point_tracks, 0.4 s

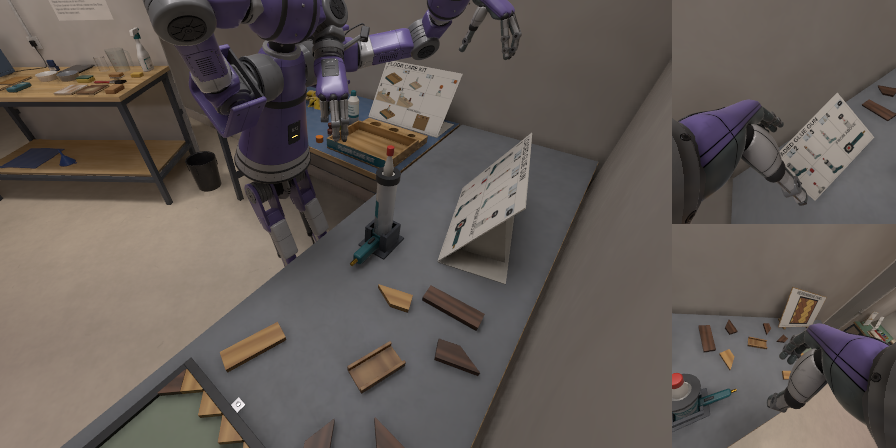R 7 -215 688, 4 74 67, 4 67 -74, 60, tips 15 9 125, 24 84 126, 7 84 125, -10 41 66. L 385 -449 797, 3 74 67, -73 -44 52, 96, tips 15 12 123, 21 -106 124, 4 -106 125, -13 -107 122. Base. Camera 1546, -3 -74 -67
0: (336.0, 68.6, 0.607)
1: (337.3, 119.0, 0.717)
2: (339.0, 134.7, 0.658)
3: (0.015, 0.009, 0.125)
4: (0.024, 0.084, 0.126)
5: (0.007, 0.084, 0.125)
6: (-0.010, 0.041, 0.066)
10: (499.0, -8.2, 0.717)
11: (462.4, 46.3, 0.827)
12: (506.6, 53.0, 0.767)
13: (0.015, 0.012, 0.123)
14: (0.021, -0.106, 0.124)
15: (0.004, -0.106, 0.125)
16: (-0.013, -0.107, 0.122)
base: (0.000, 0.000, 0.000)

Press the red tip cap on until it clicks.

0: (325.2, 76.0, 0.607)
1: (327.7, 125.2, 0.717)
2: (328.5, 141.5, 0.658)
10: (498.9, -8.0, 0.717)
11: (462.4, 46.4, 0.828)
12: (506.6, 53.2, 0.768)
